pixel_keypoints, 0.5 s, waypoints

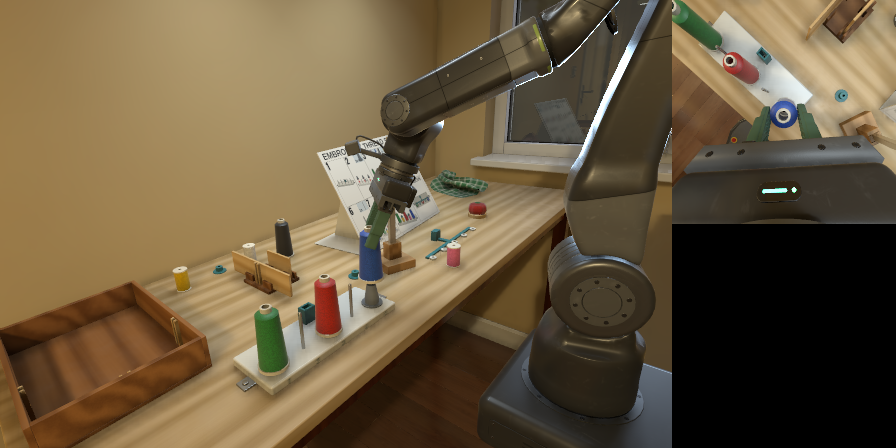R 64 24 719, -33 90 30, -6 -33 94, 37. Base. Camera 419, -7 -94 -33

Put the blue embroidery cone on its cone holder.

R557462520535557526532541512 B500500500
